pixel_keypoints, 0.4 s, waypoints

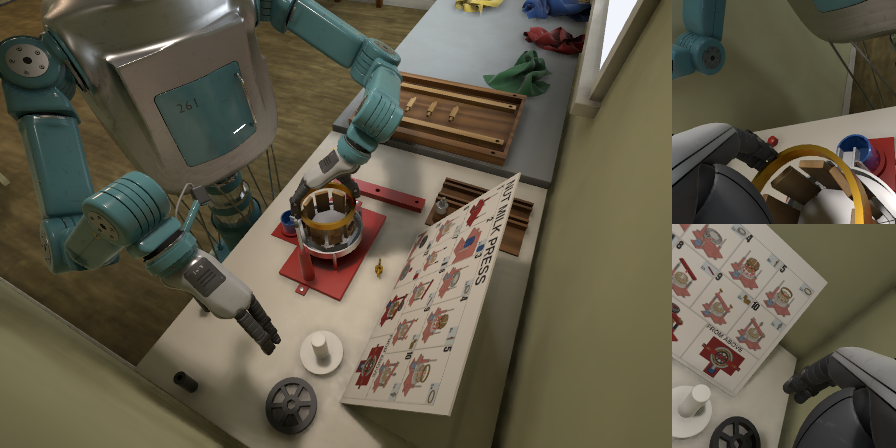R -137 141 525, 7 63 77, 79 44 -43, 96, tips 15 -12 123, 21 105 125, 4 106 125. L -20 -44 750, 7 63 78, 95 -27 14, 96, tips 16 20 119, 21 -113 121, 4 -112 122. Base. Camera 1482, -6 -63 -78

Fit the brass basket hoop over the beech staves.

R381577500384610498434672502t500500500i500501499m500500500 L485409512t499486504i499515505m501508502 B500500500
